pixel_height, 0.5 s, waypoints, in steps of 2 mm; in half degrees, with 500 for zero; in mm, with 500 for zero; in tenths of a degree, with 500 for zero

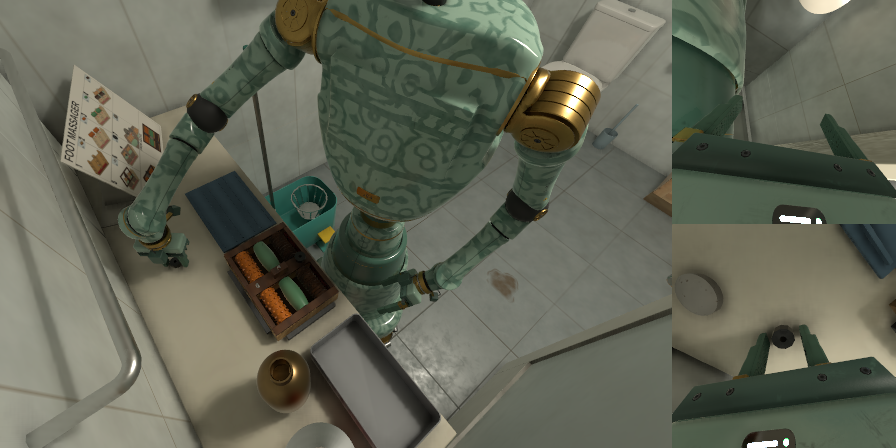R -395 826 417, 0 100 1, 100 0 0, 43. L 211 971 390, -76 64 -6, -23 -36 -91, 110. Base. Camera 1606, 5 83 56, 100 -6 0

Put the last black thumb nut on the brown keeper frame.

R172258398500501500472 L383295318
